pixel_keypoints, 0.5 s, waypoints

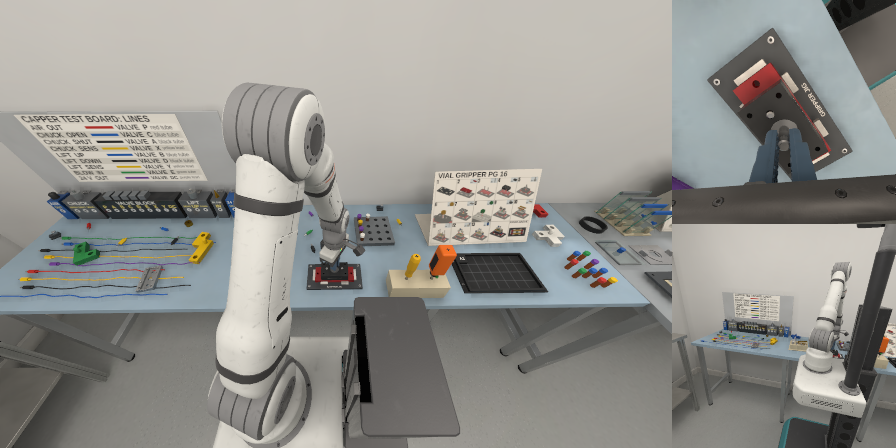R -4 142 780, 0 70 72, -49 63 -61, 10. Base. Head -90 46. Camera 738, 0 -70 -72

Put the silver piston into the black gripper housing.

R498530510499559505497565513 E501500
